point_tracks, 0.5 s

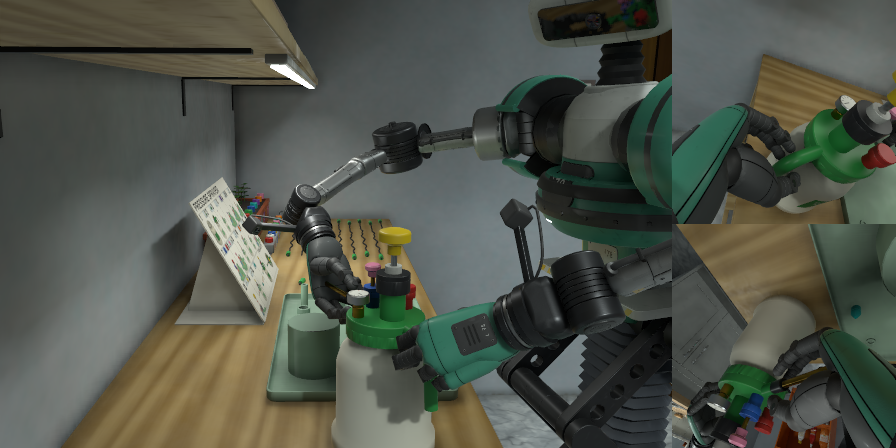R 22 107 897, 49 16 -86, -1 98 19, 22, tips 15 29 124, 23 66 125, 6 66 126, -10 41 63, -21 39 56. L 109 152 737, -14 39 91, 94 -22 24, 21, tips 14 -28 124, 24 -65 126, 6 -64 125, -10 -41 62, -22 -40 56. Base. Camera 474, 1 -98 -20
0: (312.5, 276.0, 1.000)
1: (349.9, 281.9, 0.894)
2: (349.7, 309.0, 0.901)
3: (0.015, 0.029, 0.124)
4: (0.023, 0.066, 0.125)
5: (0.006, 0.066, 0.126)
6: (-0.010, 0.041, 0.063)
7: (-0.021, 0.039, 0.056)
10: (456.6, 324.5, 0.628)
11: (440.6, 344.0, 0.742)
12: (409.5, 353.3, 0.732)
13: (0.014, -0.028, 0.124)
14: (0.024, -0.065, 0.126)
15: (0.006, -0.064, 0.125)
16: (-0.010, -0.041, 0.062)
17: (-0.022, -0.040, 0.056)
base: (0.000, 0.000, 0.000)

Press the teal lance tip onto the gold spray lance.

0: (306.9, 265.4, 1.066)
1: (341.1, 269.5, 0.959)
2: (340.9, 295.4, 0.967)
3: (0.015, 0.028, 0.125)
4: (0.023, 0.065, 0.125)
5: (0.006, 0.065, 0.126)
6: (-0.010, 0.040, 0.065)
7: (-0.021, 0.039, 0.058)
10: (456.7, 324.5, 0.628)
11: (440.4, 344.1, 0.742)
12: (409.7, 353.2, 0.732)
13: (0.015, -0.028, 0.124)
15: (0.006, -0.065, 0.126)
16: (-0.010, -0.041, 0.066)
17: (-0.022, -0.040, 0.058)
